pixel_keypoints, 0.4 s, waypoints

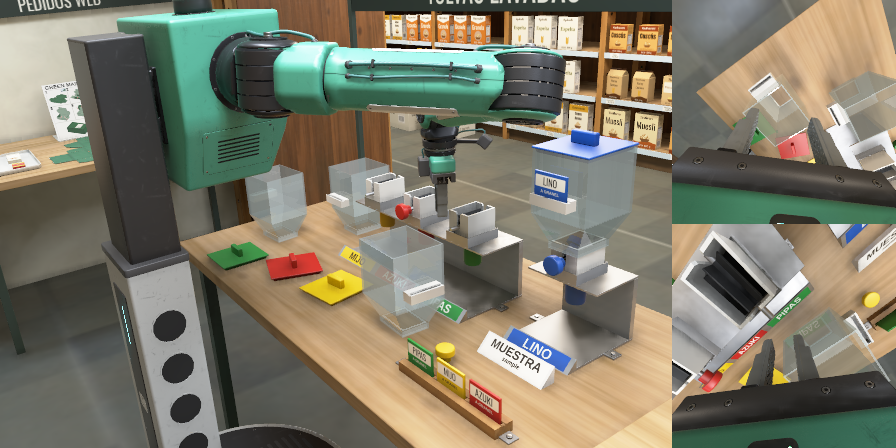R 223 -33 1362, 8 93 36, -2 36 -93, 23. L -178 -333 1867, 8 93 36, 98 -1 -20, 60. Base. Camera 710, -8 -93 -36

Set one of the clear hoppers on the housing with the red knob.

R595392494599468496594481491 L433265500 B500500500
